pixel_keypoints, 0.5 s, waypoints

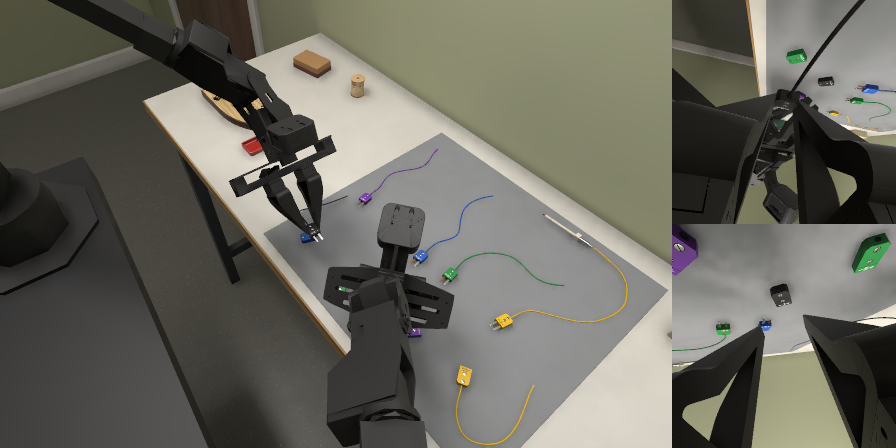R 78 81 598, 19 -9 98, -97 -20 17, 32. L -36 0 601, 41 89 19, 83 -45 34, 15. Camera 569, -1 -63 -78

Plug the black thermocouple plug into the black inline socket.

R546614499569587500536575499 L439382501482493498468504504
